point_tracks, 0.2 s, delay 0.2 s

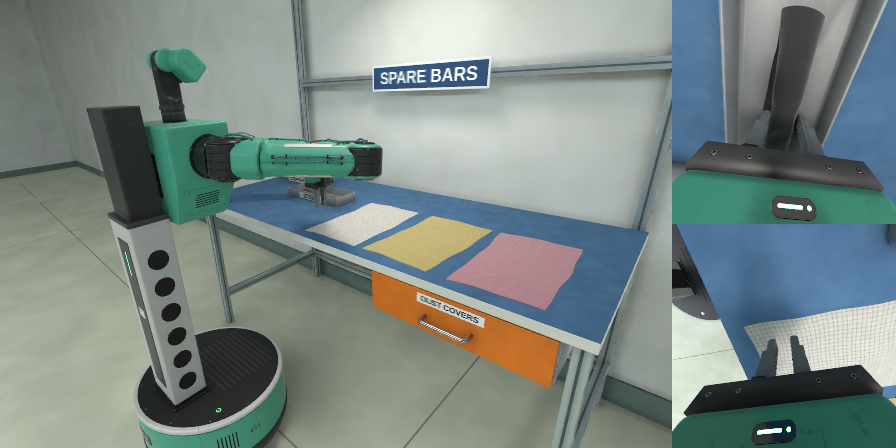R -60 -83 1449, 5 93 36, 70 -29 65, 20. L -81 -162 1815, 5 94 35, -69 28 -66, 40. Base. Camera 1332, -5 -93 -36
0: (317.7, 172.1, 1.406)
1: (316.1, 203.2, 1.436)
2: (323.5, 200.7, 1.462)
10: (317.0, 166.1, 1.772)
11: (314.0, 191.5, 1.795)
12: (322.9, 188.8, 1.835)
base: (0.000, 0.000, 0.000)

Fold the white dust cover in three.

0: (317.7, 172.1, 1.406)
1: (316.1, 203.2, 1.436)
2: (323.4, 200.7, 1.462)
10: (315.0, 156.9, 1.758)
11: (312.1, 182.6, 1.780)
12: (321.0, 180.1, 1.820)
